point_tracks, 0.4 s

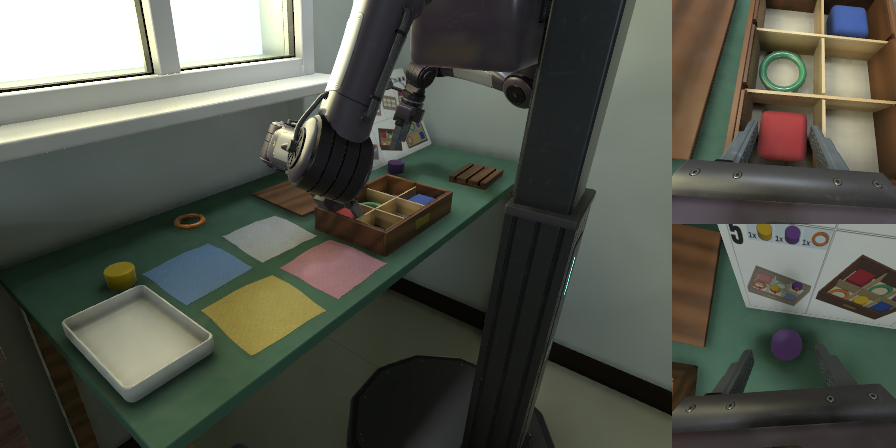R 192 -257 1352, -23 81 54, 44 -40 80, 75. L 28 -25 1031, 38 53 76, 76 29 -58, 63. Base. Camera 482, 0 -89 -45
0: (409.8, 102.5, 1.288)
1: (392.1, 143.8, 1.314)
2: (402.3, 136.0, 1.390)
10: (326.8, 181.4, 0.940)
11: (360.9, 217.2, 1.007)
12: (333.6, 207.6, 1.055)
base: (0.000, 0.000, 0.000)

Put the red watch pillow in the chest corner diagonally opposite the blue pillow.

0: (409.8, 102.4, 1.288)
1: (392.0, 143.8, 1.314)
2: (402.3, 136.0, 1.390)
10: (326.4, 175.7, 0.933)
11: (360.5, 212.1, 1.000)
12: (333.2, 202.5, 1.048)
